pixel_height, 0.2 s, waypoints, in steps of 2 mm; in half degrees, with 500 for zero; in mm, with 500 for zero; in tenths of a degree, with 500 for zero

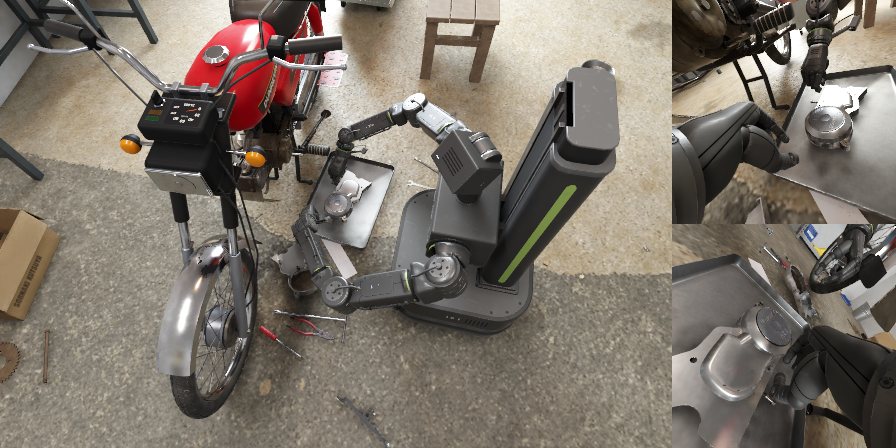R -95 1477 1004, -8 100 -2, -45 -5 -89, 8, tips 15 25 91, 15 54 91, 6 36 62, -8 33 56, -18 33 50. L -172 1399 782, 29 94 18, 36 7 -93, 9, tips 13 -24 105, 13 -55 105, 6 -37 62, -8 -34 56, -18 -32 50. Base. Camera 1551, -7 88 47, 100 7 0

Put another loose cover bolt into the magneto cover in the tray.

R334180023501506491501t500500500m500500500r500500500l500500499 L318217076500500500501t500500500i500500500m500500500r500500500l501500499 B500500500
